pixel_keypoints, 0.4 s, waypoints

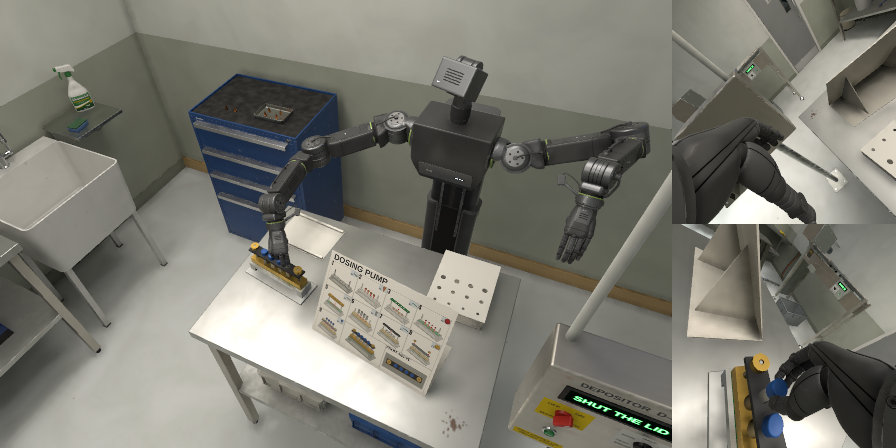R -172 121 1480, 6 68 73, 14 72 -68, 16, tips 12 25 104, 20 55 105, 5 53 105, -9 36 47, -18 35 43. L 603 54 1144, 5 69 72, 50 -65 58, 81, tips 13 10 103, 18 -89 104, 3 -90 105, -11 -90 102, -24 -88 86. Base. Camera 2197, -5 -69 -72

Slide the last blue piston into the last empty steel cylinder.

R445524511450554507451561514t501516495i499491497m500491496r500499499l500500500 B500500500
